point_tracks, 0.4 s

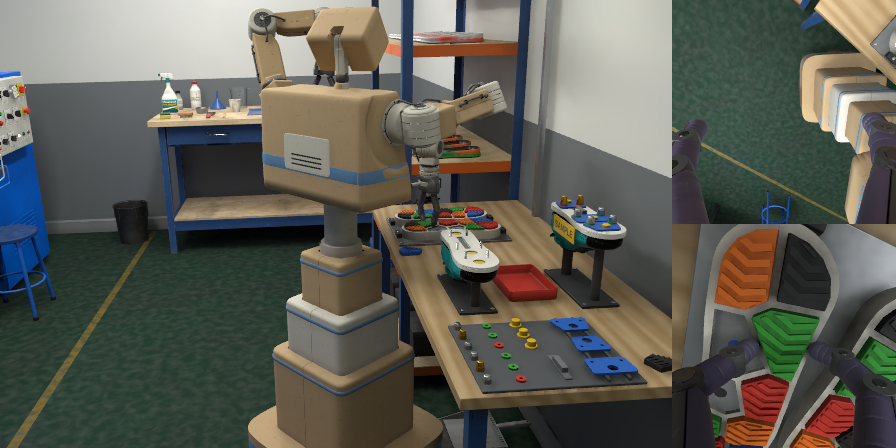R 292 -12 2022, 2 95 30, -38 -27 88, 41, tips 0 -29 146, 0 28 146. L -38 -421 2238, 2 95 30, 68 20 -70, 126, tips 0 75 146, 0 -74 147. Base. Camera 649, -2 -95 -30
0: (428.1, 182.4, 1.986)
1: (432.3, 221.9, 1.996)
2: (422.5, 216.8, 2.049)
3: (0.000, -0.029, 0.146)
4: (0.000, 0.028, 0.146)
10: (323.0, 67.4, 2.203)
11: (338.3, 104.1, 2.187)
12: (310.4, 101.2, 2.290)
13: (0.000, 0.075, 0.146)
14: (0.000, -0.074, 0.147)
base: (0.000, 0.000, 0.000)

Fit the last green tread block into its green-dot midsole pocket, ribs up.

0: (428.3, 178.0, 1.982)
1: (432.5, 217.6, 1.991)
2: (422.6, 212.6, 2.045)
10: (323.1, 67.4, 2.203)
11: (338.4, 104.1, 2.187)
12: (310.5, 101.2, 2.290)
